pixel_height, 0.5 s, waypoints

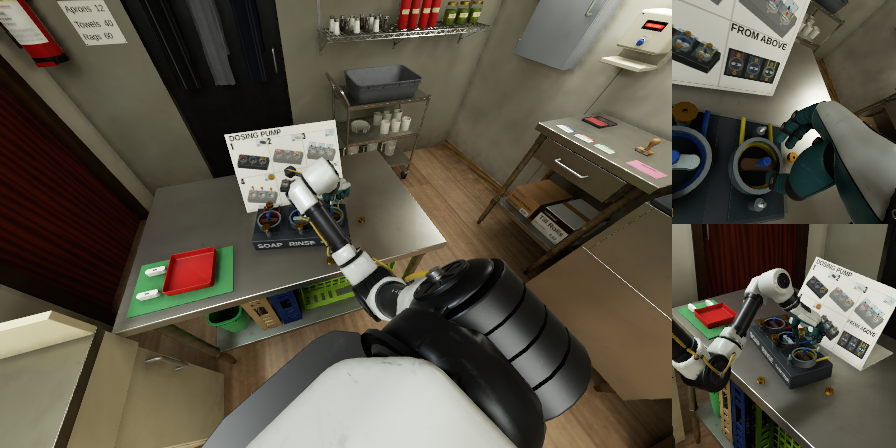R -14 541 545, 0 100 0, 34 0 94, 36, tips 15 22 124, 23 73 125, 6 72 125, -10 41 66, -22 39 59. Base. Head -40 50. Camera 682, 0 77 64, 100 0 0

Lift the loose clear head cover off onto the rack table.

R331209107500501500478t501513498i500493500m500493499r500500499l501500500 B500500500
